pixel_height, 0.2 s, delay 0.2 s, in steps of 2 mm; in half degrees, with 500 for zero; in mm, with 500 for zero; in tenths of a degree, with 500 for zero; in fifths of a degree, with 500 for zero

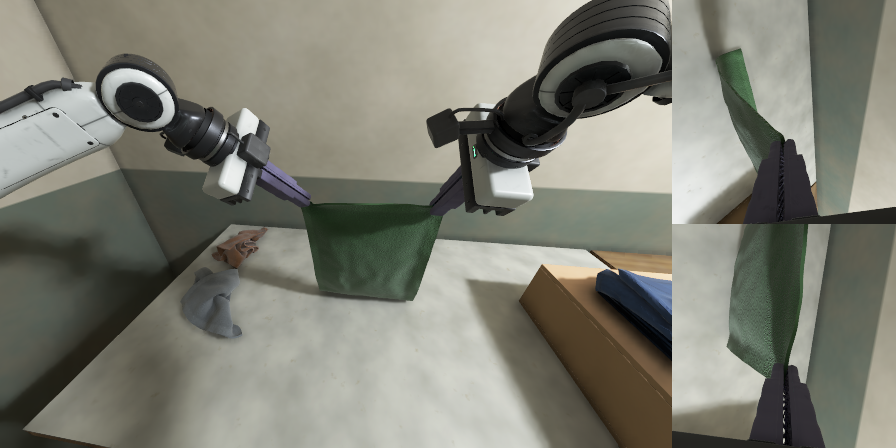R 186 185 363, -1 78 62, 10 -62 78, 3. L -66 185 397, 54 69 48, 11 -62 78, 2. Base. Head 6 31. Camera 1359, 0 52 85, 100 0 0

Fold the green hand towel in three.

R442234574483500502501 L295224573484500503499 B500500500 E500500
